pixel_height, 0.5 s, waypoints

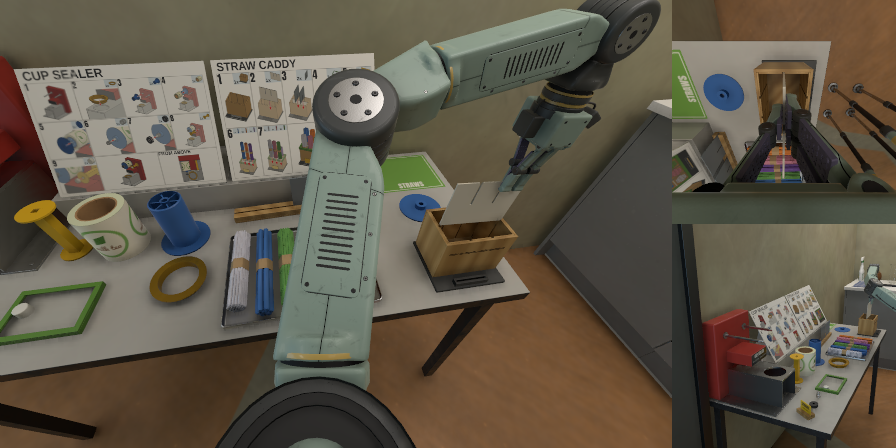R 343 319 427, -5 100 -1, 16 0 -99, 2. Base. Camera 551, 0 72 70, 100 0 0

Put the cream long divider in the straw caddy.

R496202176501500494498 B500500500
